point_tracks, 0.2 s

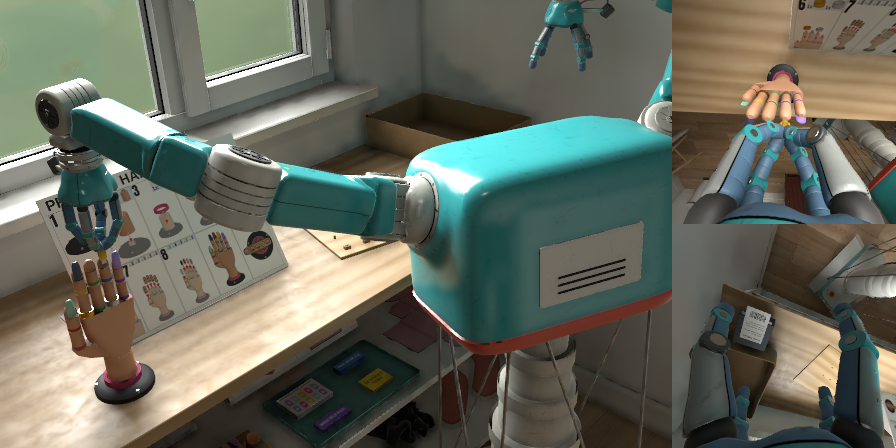R 497 -365 1660, 7 89 46, -93 22 -28, 126, tips 0 -73 123, 72 0 123, 0 72 123, -72 0 123. L -360 29 1143, 6 90 44, -2 -44 90, 0, tips 0 5 122, 7 0 122, 0 -7 122, -7 0 122. Base. Camera 797, -7 -89 -46
0: (564.3, 2.0, 1.605)
1: (588.0, 52.5, 1.681)
2: (531.8, 62.6, 1.639)
3: (0.000, -0.073, 0.123)
4: (0.072, 0.000, 0.123)
5: (0.000, 0.072, 0.123)
6: (-0.072, 0.000, 0.123)
10: (82.2, 168.4, 1.091)
11: (100.1, 238.8, 1.152)
12: (96.6, 244.8, 1.134)
13: (0.000, 0.005, 0.122)
14: (0.007, 0.000, 0.122)
15: (0.000, -0.007, 0.122)
16: (-0.007, 0.000, 0.122)
base: (0.000, 0.000, 0.000)

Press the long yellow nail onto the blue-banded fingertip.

10: (82.4, 169.5, 1.092)
11: (100.3, 239.7, 1.153)
12: (96.8, 245.7, 1.135)
13: (-0.001, -0.024, 0.096)
14: (-0.031, -0.001, 0.078)
15: (-0.001, 0.034, 0.074)
16: (0.033, -0.001, 0.074)
